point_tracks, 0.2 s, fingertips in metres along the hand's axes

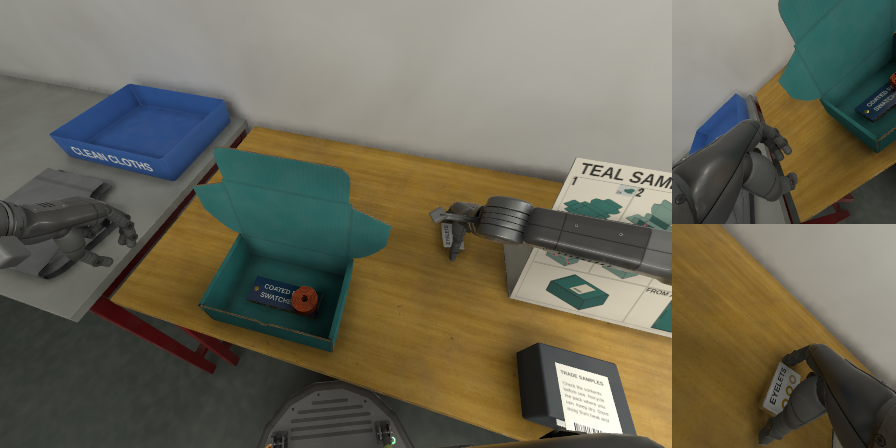R 283 30 682, 0 61 79, 15 -78 60, 96, tips 15 -12 123, 23 102 125, 6 106 125, -10 40 66, -22 39 60. L -374 44 470, -1 61 79, -35 74 -57, 26, tips 15 -26 124, 24 -67 125, 6 -67 125, -10 -40 66, -22 -39 60. Base. Head -5 49. Camera 570, 1 -61 -79
0: (468.4, 202.7, 0.587)
1: (452.0, 255.2, 0.647)
2: (447.4, 217.0, 0.717)
3 thumb: (0.015, -0.012, 0.123)
4 index: (0.023, 0.102, 0.125)
5 middle: (0.006, 0.106, 0.125)
6 ring: (-0.010, 0.040, 0.066)
7 little: (-0.022, 0.039, 0.060)
10: (59.5, 201.3, 0.375)
11: (103.4, 259.9, 0.457)
12: (125.3, 238.4, 0.483)
13 thumb: (0.015, -0.026, 0.124)
14 index: (0.024, -0.067, 0.125)
15 middle: (0.006, -0.067, 0.125)
16 ring: (-0.010, -0.040, 0.066)
17 little: (-0.022, -0.039, 0.060)
base: (0.000, 0.000, 0.000)
head: (-0.083, 0.851)

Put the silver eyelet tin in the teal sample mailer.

0: (468.3, 202.8, 0.588)
1: (452.0, 254.7, 0.649)
2: (447.4, 217.9, 0.717)
3 thumb: (0.015, -0.008, 0.124)
4 index: (0.024, 0.099, 0.125)
5 middle: (0.007, 0.101, 0.125)
7 little: (-0.021, 0.039, 0.060)
10: (59.9, 201.1, 0.376)
11: (103.8, 259.7, 0.457)
12: (125.5, 238.4, 0.484)
13 thumb: (0.014, -0.026, 0.124)
14 index: (0.024, -0.068, 0.125)
17 little: (-0.021, -0.039, 0.060)
head: (-0.084, 0.851)
